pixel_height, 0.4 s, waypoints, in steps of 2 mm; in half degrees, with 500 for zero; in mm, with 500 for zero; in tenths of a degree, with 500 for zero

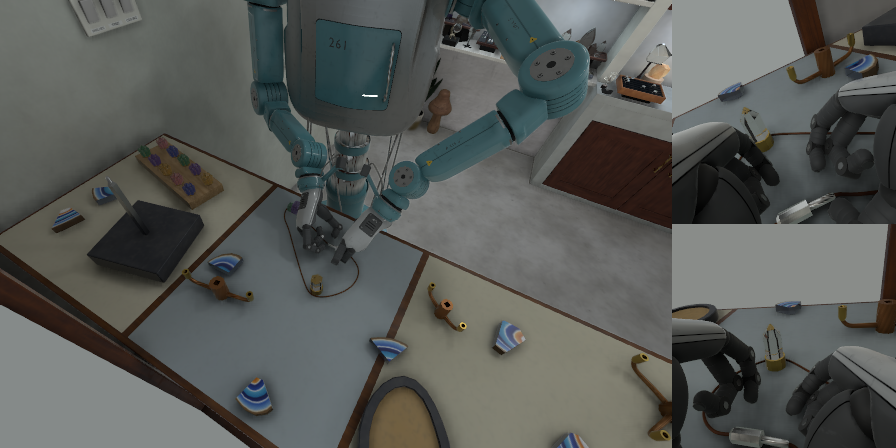R 20 584 413, 59 68 -43, -60 1 -80, 18, tips 16 23 107, 17 70 105, 6 44 73. L 46 584 398, -32 94 14, 49 4 87, 35, tips 13 -11 108, 16 -78 108, 7 -44 74. Base. Camera 1415, 4 77 63, 100 -6 0

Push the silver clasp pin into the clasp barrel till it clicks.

R313219442501517503510t500493500i499508502m500500501 L355246436509482521495t502494499i500499499m500500499 B500500500
